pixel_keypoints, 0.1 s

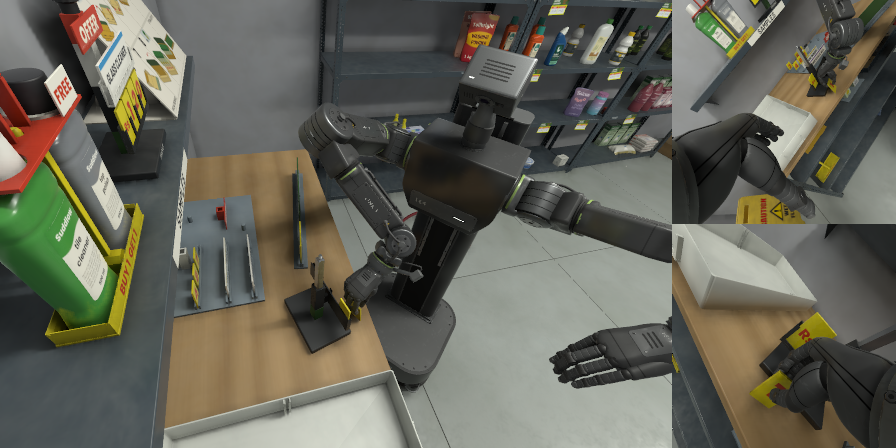R 55 204 803, -13 71 69, -77 37 -53, 12, tips 12 27 104, 20 52 106, 5 52 105, -8 34 56, -18 33 50. L 380 211 487, -7 72 69, 100 8 2, 81, tips 13 10 103, 18 -89 104, 3 -90 105, -11 -90 102, -24 -88 86. Base. Camera 1609, 7 -71 -70

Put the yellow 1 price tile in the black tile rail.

R538590481526618495518625500t500500500i500500500m500500500r500500500l500500500 L810648500 B500500500
